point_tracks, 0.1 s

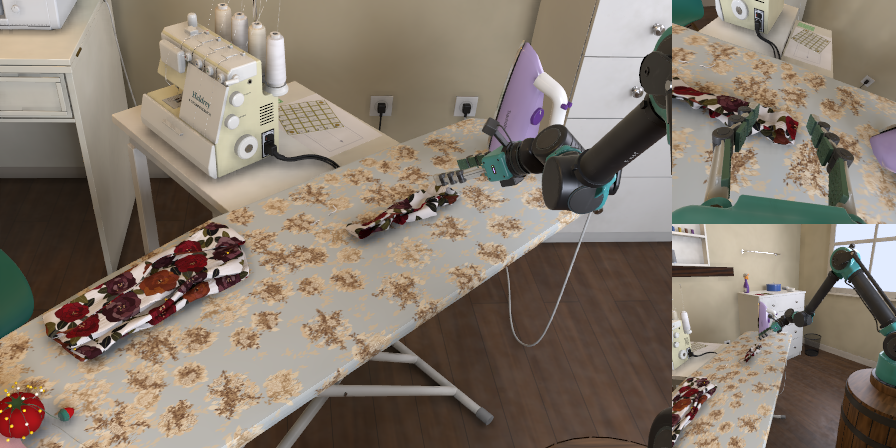R 244 -110 1489, -62 8 78, 69 -43 59, 72. Camera 912, 4 -78 -62
0: (498.4, 161.4, 1.395)
1: (439.1, 178.8, 1.462)
2: (465.4, 161.6, 1.516)

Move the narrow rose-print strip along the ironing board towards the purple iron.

0: (511.1, 152.4, 1.364)
1: (445.0, 173.4, 1.421)
2: (480.8, 149.8, 1.494)
